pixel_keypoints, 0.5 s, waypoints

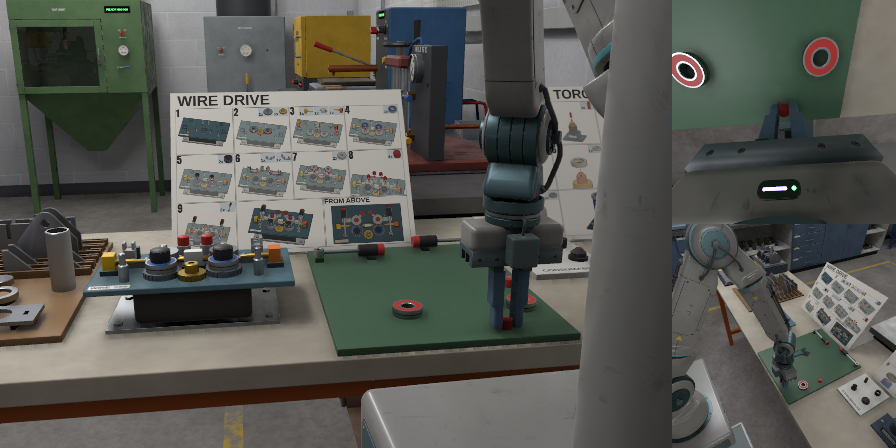R 209 114 830, 1 96 26, 99 -4 13, 15. Base. Camera 358, -1 -96 -27

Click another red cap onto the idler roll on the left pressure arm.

R654470500638612500659611499 B500500500
